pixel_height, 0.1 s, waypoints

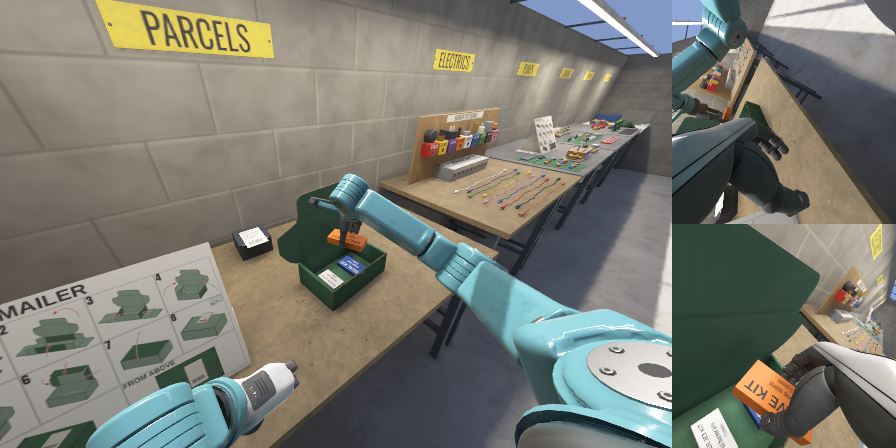R 36 390 560, -14 99 6, 45 1 89, 47, tips 15 12 124, 21 74 125, 4 75 125. L -117 437 158, -30 94 19, -69 -8 -72, 58, tips 15 -10 125, 21 -83 125, 4 -84 125. Base. Head -35 31. Camera 556, 0 52 85, 100 0 0

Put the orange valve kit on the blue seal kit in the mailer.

R351238142500527500485t501512499i500493499m500496499 L263403119500500500499t500500500i500500500m500500500 B500500500 E501500
